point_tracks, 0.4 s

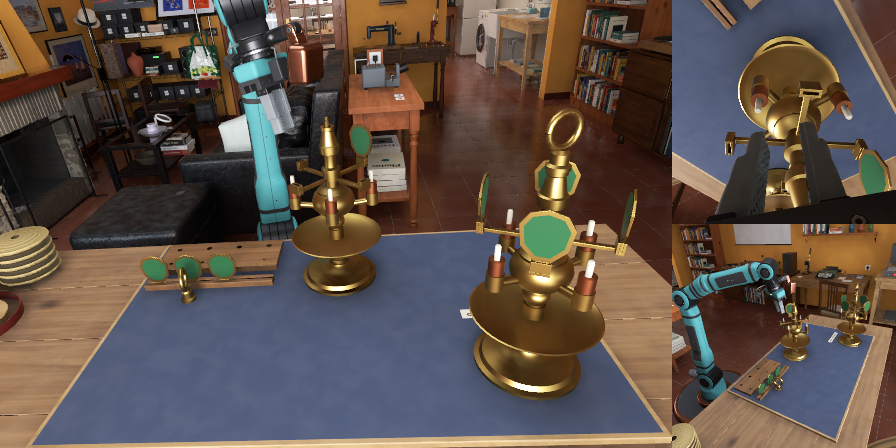R -100 -188 835, 29 89 35, 44 -45 77, 24. Base. Camera 1405, -8 -88 -47
0: (259.6, 58.7, 0.793)
1: (275.4, 126.9, 0.818)
2: (288.0, 120.4, 0.852)
base: (0.000, 0.000, 0.000)

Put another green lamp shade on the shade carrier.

0: (213.1, 125.0, 0.804)
1: (226.6, 190.1, 0.839)
2: (235.0, 180.9, 0.878)
